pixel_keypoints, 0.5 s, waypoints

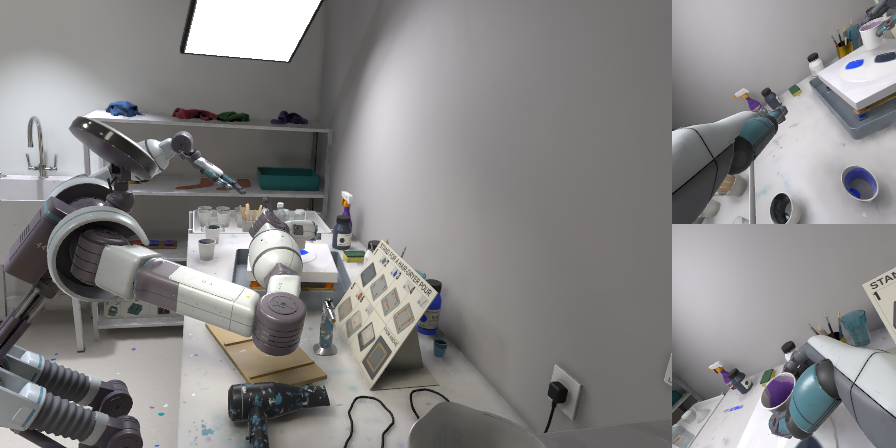R -130 33 1839, -14 17 97, 99 2 14, 53, tips 21 19 154, 30 94 155, 5 92 155. L -515 -110 2179, -7 96 28, -96 1 -27, 35, tips 73 -128 92, 38 -177 119, 6 -190 126. Base. Camera 1560, 8 -96 -27

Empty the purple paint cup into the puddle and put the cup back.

R462494506454519501471516499t500504500i500498500m500499499 L376417500367459499384459501t500500500i500500500 B500500500
